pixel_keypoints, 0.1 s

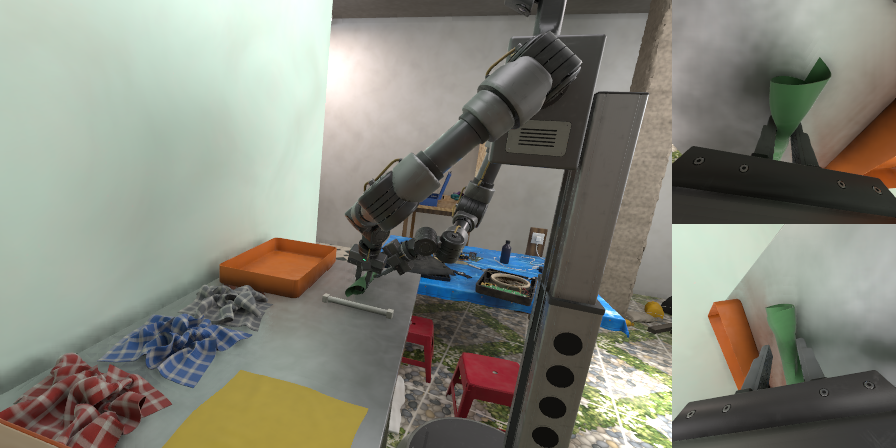R 143 159 1268, -71 50 50, 55 83 -5, 34. L 85 186 1163, -12 83 55, -91 -32 28, 20. Base. Camera 452, 8 -97 -21

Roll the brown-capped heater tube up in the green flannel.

R564534500534552500546573497 L531541500520582499530587501 B500500500
